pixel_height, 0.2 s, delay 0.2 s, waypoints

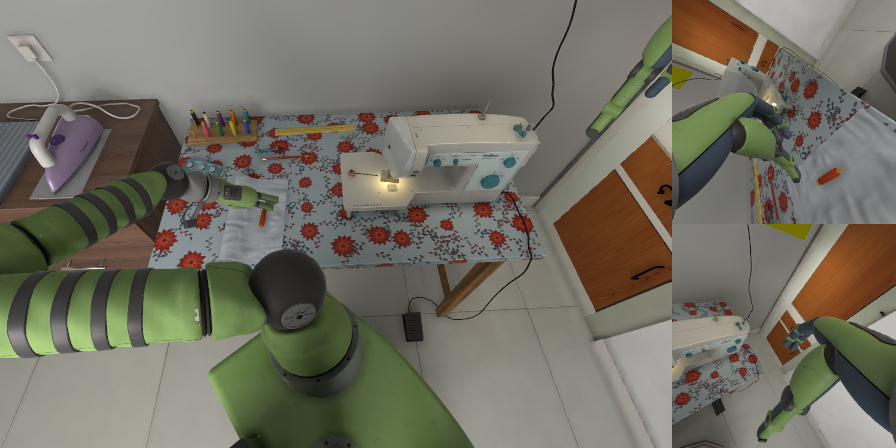R 368 261 339, 0 100 0, 79 0 62, 118, tips 15 -28 141, 23 110 144, 6 110 144. L -220 704 498, 8 88 46, -100 6 6, 49, tips 15 -9 146, 23 -73 144, 6 -73 144. Camera 860, 0 85 53, 100 0 0

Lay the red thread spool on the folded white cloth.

R623104598500500500500 L254203160500500500500t500501500i500500500m500501500
